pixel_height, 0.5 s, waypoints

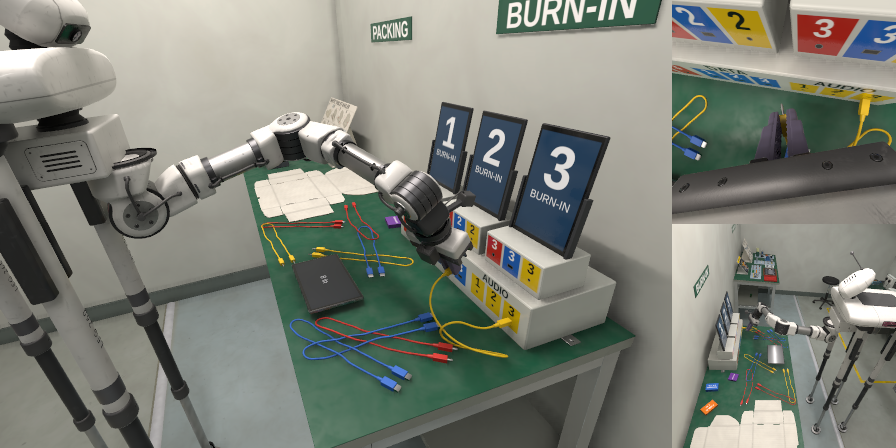R 195 437 633, 38 87 31, 63 1 -78, 9. Base. Camera 546, -4 45 89, 100 10 0

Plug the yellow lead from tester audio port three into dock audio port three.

R496284134500543500491 B500500500
